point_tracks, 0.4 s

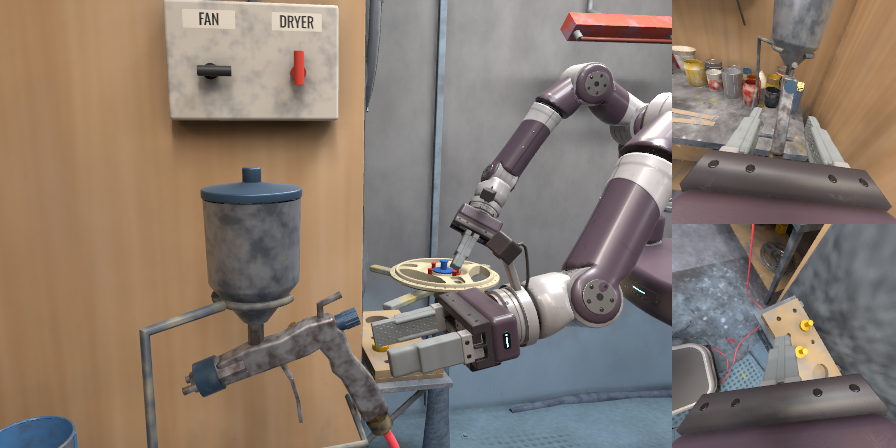R 257 82 1093, -49 82 -29, -87 -48 12, 0. L 60 131 551, -97 21 -12, -16 -19 97, 60. Base. Camera 473, 0 -98 -19
0: (479.4, 215.5, 1.128)
1: (460.6, 264.1, 1.091)
2: (452.1, 259.5, 1.094)
10: (495.3, 318.8, 0.566)
11: (381.4, 330.5, 0.590)
12: (401.5, 362.2, 0.513)
base: (0.000, 0.000, 0.000)

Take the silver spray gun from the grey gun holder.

0: (479.4, 215.5, 1.128)
1: (460.7, 264.1, 1.091)
2: (452.0, 259.5, 1.094)
10: (452.2, 323.2, 0.559)
11: (339.9, 337.1, 0.575)
12: (351.0, 362.9, 0.513)
